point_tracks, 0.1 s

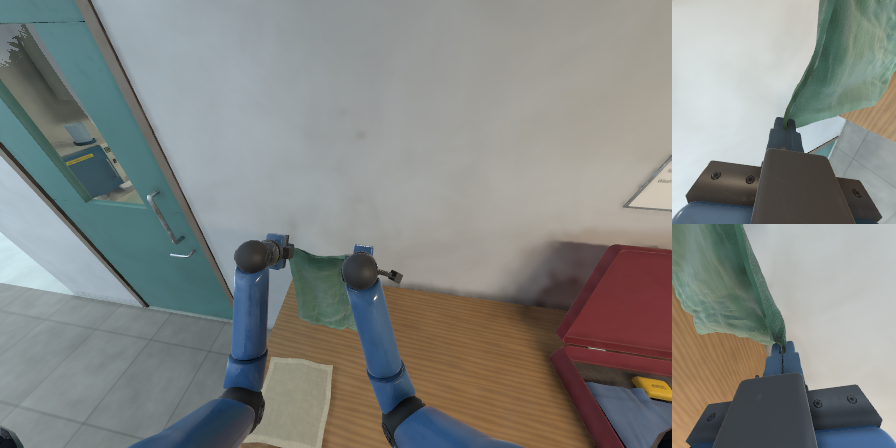R 83 107 687, 15 4 99, 12 -99 2, 6. L -153 77 726, 15 2 99, -13 99 0, 4. Base. Head 0 38. Camera 1020, 0 -79 -61
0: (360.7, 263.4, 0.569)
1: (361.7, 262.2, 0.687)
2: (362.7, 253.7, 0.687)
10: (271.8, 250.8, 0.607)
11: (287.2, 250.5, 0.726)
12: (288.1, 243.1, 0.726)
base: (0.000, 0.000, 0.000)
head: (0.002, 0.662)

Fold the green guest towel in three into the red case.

0: (351.7, 262.4, 0.561)
1: (356.8, 261.0, 0.678)
2: (358.3, 252.5, 0.678)
10: (267.9, 244.1, 0.614)
11: (285.4, 245.0, 0.732)
12: (286.7, 238.5, 0.732)
head: (-0.001, 0.662)
